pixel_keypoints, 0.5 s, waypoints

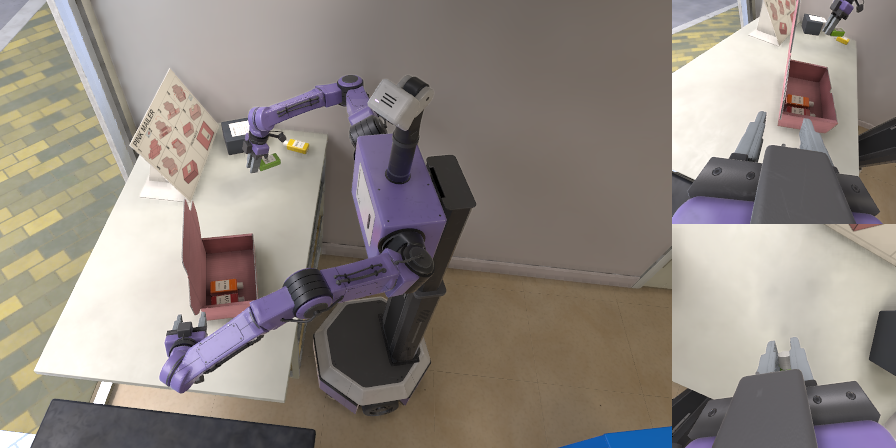R -302 -205 1770, -27 69 67, -52 -69 50, 19. L -378 252 1288, -15 -38 91, 99 -10 13, 50. Base. Camera 1394, 5 -61 -79

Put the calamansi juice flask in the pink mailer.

R404425420399468427398459425 L350682500 B500500500
